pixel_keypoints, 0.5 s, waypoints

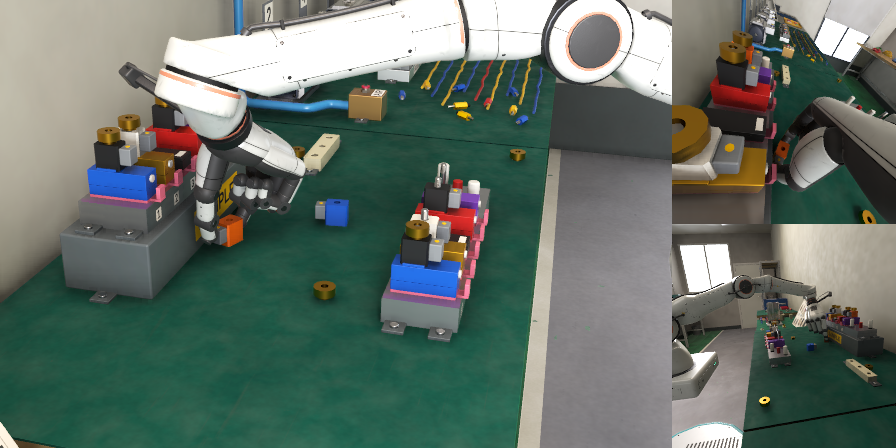R -145 -2 1171, -25 80 54, 57 -33 75, 22, tips 22 36 176, 21 97 178, 9 62 94, -14 57 83, -30 58 75. Base. Camera 517, 2 -91 -41

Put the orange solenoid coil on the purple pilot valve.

R427338491401463493413452485t502521495i504479495m500502495r499502497l500502497 B500500500
